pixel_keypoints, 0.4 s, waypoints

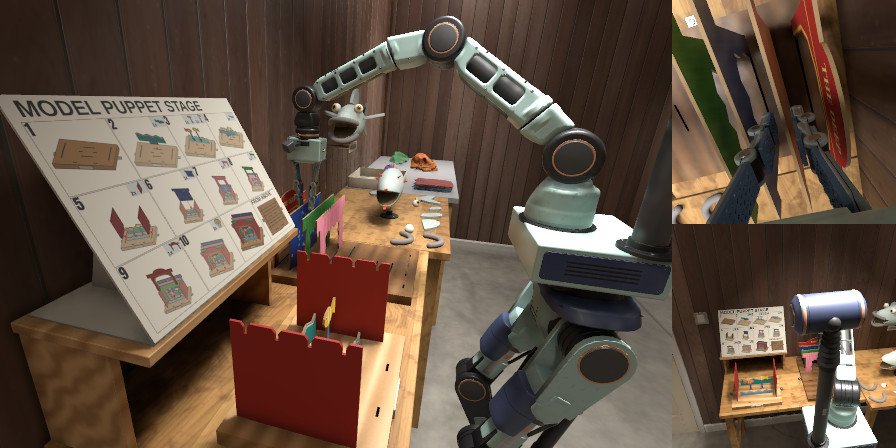R -87 -62 1031, -5 94 34, -96 -14 24, 20. Base. Camera 448, 3 -94 -33

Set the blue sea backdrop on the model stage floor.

R470409503475473503462469503
